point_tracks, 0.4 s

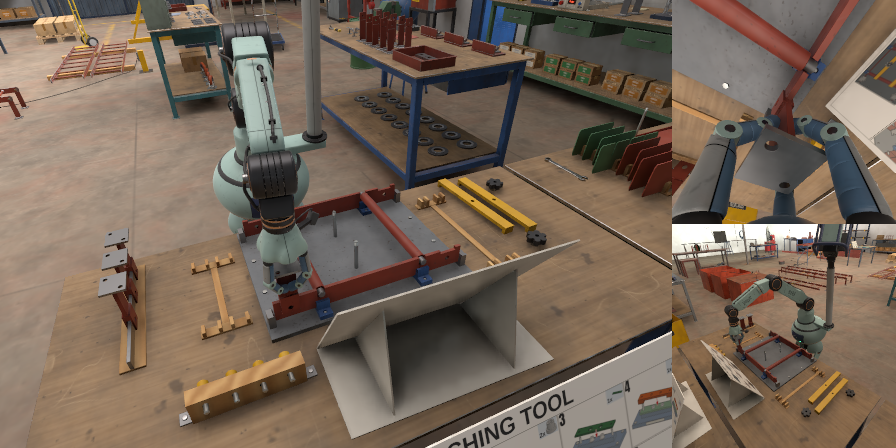R -98 123 796, 3 81 59, 38 53 -75, 3, tips 0 -13 145, 6 5 142, -7 5 142. Base. Camera 676, -4 -81 -58
0: (280.0, 236.9, 0.726)
1: (284.7, 280.3, 0.805)
2: (288.1, 287.8, 0.788)
3: (0.000, -0.013, 0.145)
4: (0.006, 0.005, 0.142)
5: (-0.007, 0.005, 0.142)
base: (0.000, 0.000, 0.000)

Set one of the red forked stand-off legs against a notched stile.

0: (280.6, 240.6, 0.732)
1: (285.1, 282.7, 0.812)
2: (288.9, 291.4, 0.792)
3: (0.000, 0.012, 0.128)
4: (0.002, -0.011, 0.135)
5: (-0.002, -0.011, 0.135)
